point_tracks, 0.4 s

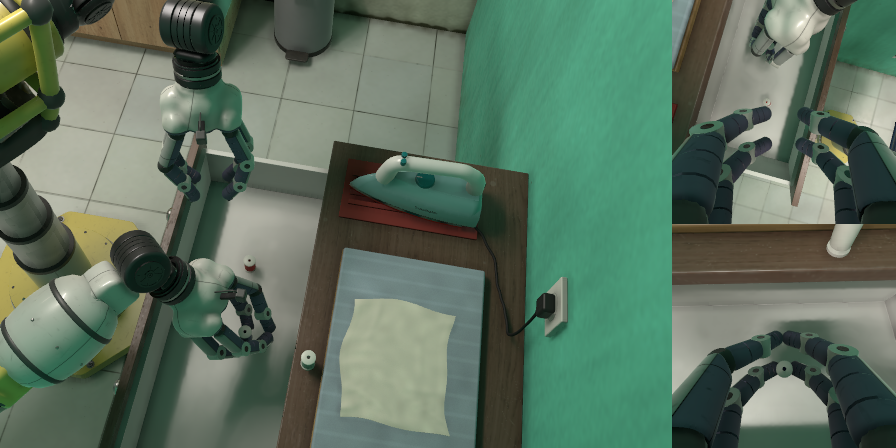R -170 226 1411, 49 48 72, -16 87 -46, 0, tips 29 -13 234, 29 10 234, -29 20 234, -29 -19 234. L -253 -86 1369, -3 74 67, -99 6 -11, 42, tips 29 34 235, 29 -33 235, -29 -34 235, -29 34 234. Camera 1463, 7 -46 -89
0: (217.6, 309.0, 1.324)
1: (254.4, 326.8, 1.416)
2: (252.3, 335.9, 1.406)
3: (0.029, -0.013, 0.234)
4: (0.029, 0.010, 0.234)
5: (-0.029, 0.020, 0.234)
6: (-0.029, -0.019, 0.234)
10: (204.1, 131.3, 1.288)
11: (194.4, 181.4, 1.365)
12: (225.5, 179.8, 1.372)
13: (0.029, 0.034, 0.235)
14: (0.029, -0.033, 0.235)
15: (-0.029, -0.034, 0.235)
16: (-0.029, 0.034, 0.234)

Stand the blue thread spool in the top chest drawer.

0: (218.5, 317.2, 1.368)
1: (253.9, 333.4, 1.460)
2: (252.0, 342.3, 1.451)
3: (0.029, -0.011, 0.233)
4: (0.029, 0.007, 0.233)
5: (-0.029, 0.016, 0.233)
6: (-0.029, -0.015, 0.233)
10: (204.0, 131.7, 1.288)
11: (194.5, 181.6, 1.366)
12: (225.4, 180.0, 1.373)
15: (-0.029, -0.033, 0.234)
